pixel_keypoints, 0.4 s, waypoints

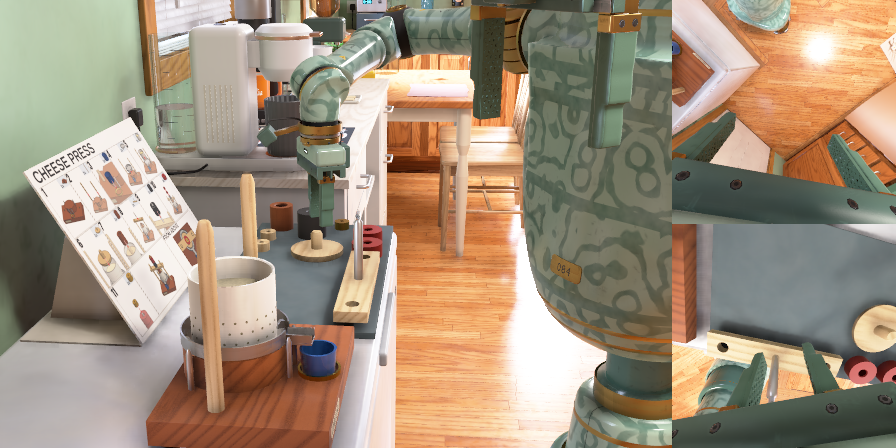R -24 -16 1334, 0 95 31, -33 -30 90, 43. L 145 -77 580, 1 95 31, 48 27 -84, 110. Base. Camera 1375, -1 -95 -31

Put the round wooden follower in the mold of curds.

R480374577486482576476467574 L714104500
